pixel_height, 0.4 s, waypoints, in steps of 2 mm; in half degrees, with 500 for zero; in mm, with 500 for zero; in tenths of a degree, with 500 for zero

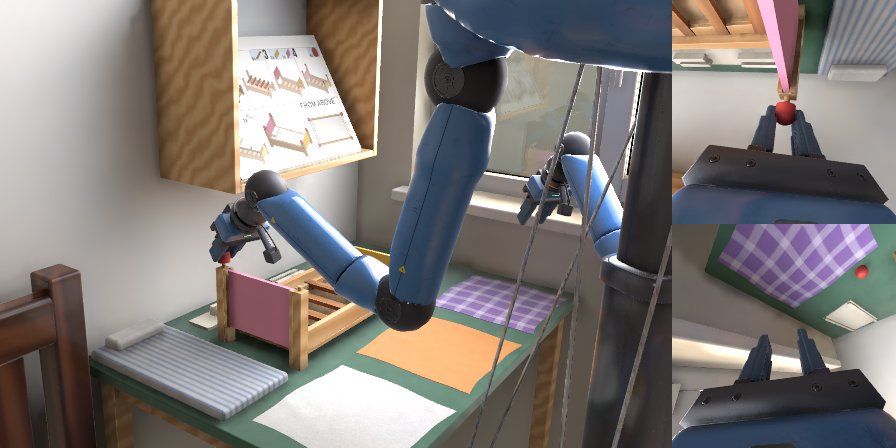R 465 446 1544, -16 82 55, -96 0 -28, 38. L -216 465 1312, -44 71 55, -78 0 -63, 25. Base. Camera 1399, 1 29 96, 100 -2 0

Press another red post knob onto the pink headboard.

R531216476 L222253465500500500475 B500500500
